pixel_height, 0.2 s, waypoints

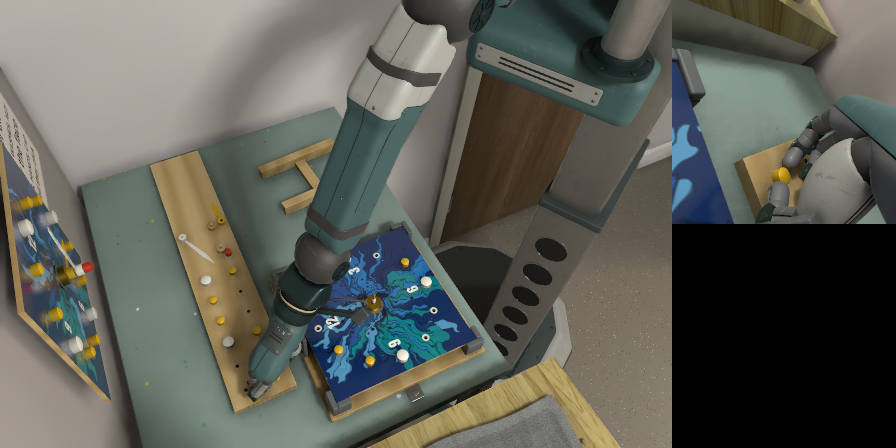R -103 833 323, -13 99 4, -58 -4 -81, 7, tips 18 31 105, 18 63 107, 6 44 73. Base. Camera 840, 0 80 60, 100 1 0

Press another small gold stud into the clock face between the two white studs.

R272377006500500500494t501504499i501496499m500500497 B500500500
